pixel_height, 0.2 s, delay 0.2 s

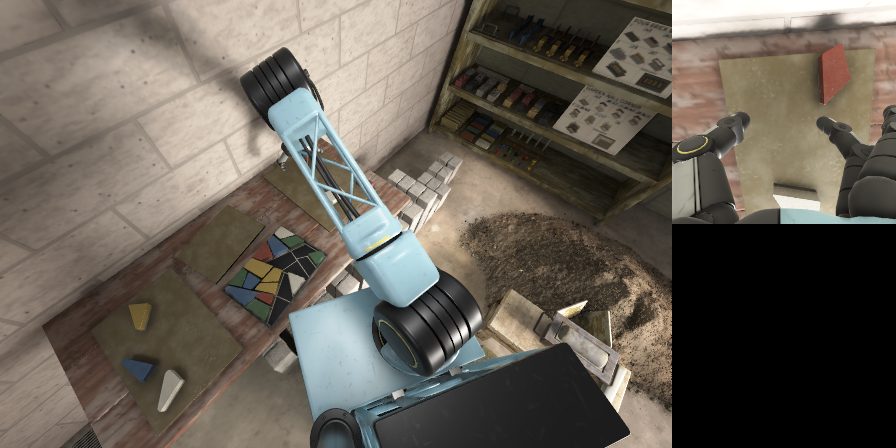R -185 915 890, -15 97 21, 77 -2 64, 92, tips 0 -59 176, 30 124 157, 0 56 178, -30 125 157. Base. Camera 1024, 0 85 52, 100 0 0

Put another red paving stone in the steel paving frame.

R298147098510555503499t500500500i500500500m500500500r500500500 B500500500
